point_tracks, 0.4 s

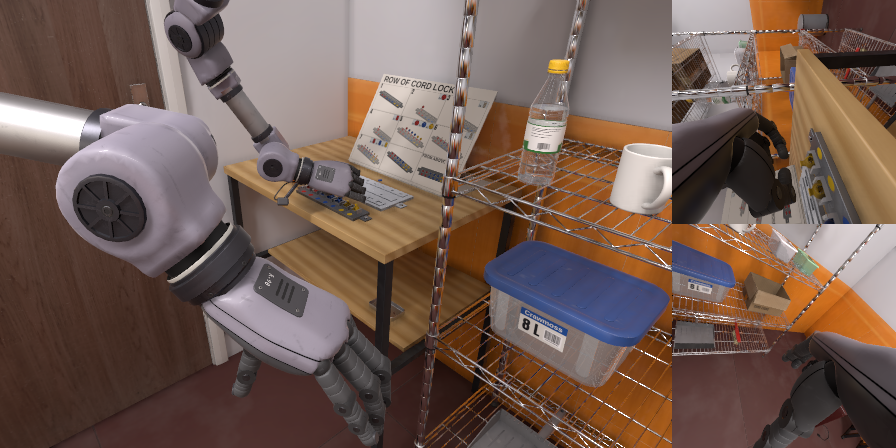R -25 146 383, 1 89 46, 100 3 -8, 96, tips 15 -12 123, 26 105 124, 5 106 125, -16 106 122, -40 102 103. L 53 -68 1064, 62 22 75, -74 -15 66, 3, tips 15 -34 108, 22 -60 110, 5 -43 74, -11 -40 66, -27 -38 59. Base. Camera 1273, -1 -89 -45
0: (299.9, 274.5, 0.328)
1: (242.1, 384.1, 0.387)
2: (372.2, 392.4, 0.378)
3: (0.015, -0.012, 0.123)
4: (0.026, 0.105, 0.124)
5: (0.005, 0.106, 0.125)
6: (-0.016, 0.106, 0.122)
7: (-0.040, 0.102, 0.103)
10: (325.5, 181.1, 0.974)
11: (353.2, 194.8, 1.072)
12: (360.4, 195.8, 1.057)
13: (0.015, -0.034, 0.108)
14: (0.022, -0.060, 0.110)
15: (0.005, -0.043, 0.074)
16: (-0.011, -0.040, 0.066)
17: (-0.027, -0.038, 0.059)
base: (0.000, 0.000, 0.000)

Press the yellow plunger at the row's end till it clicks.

0: (299.9, 275.0, 0.327)
1: (242.0, 384.7, 0.387)
2: (372.3, 393.0, 0.377)
10: (335.4, 163.7, 0.955)
11: (350.4, 190.0, 1.058)
12: (359.3, 188.6, 1.050)
14: (0.021, -0.060, 0.110)
15: (0.005, -0.043, 0.073)
